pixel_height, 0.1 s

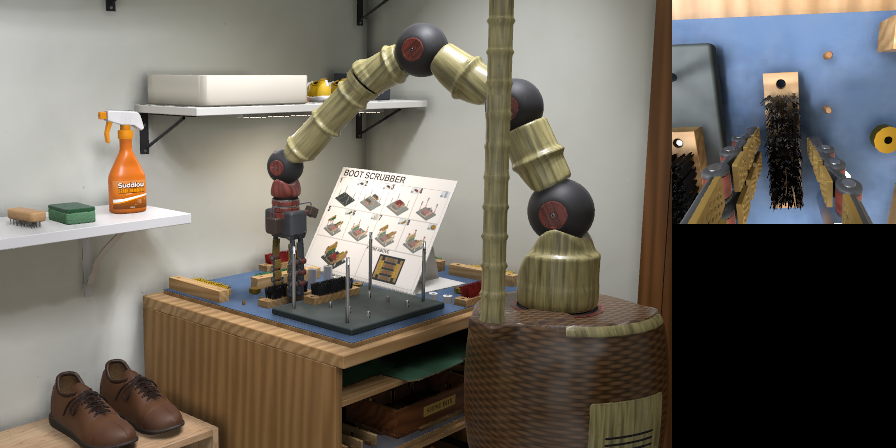R -112 491 2050, 0 100 1, -72 0 69, 47. Base. Camera 541, 0 17 99, 100 -1 0

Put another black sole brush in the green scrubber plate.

R285289039 B500500500
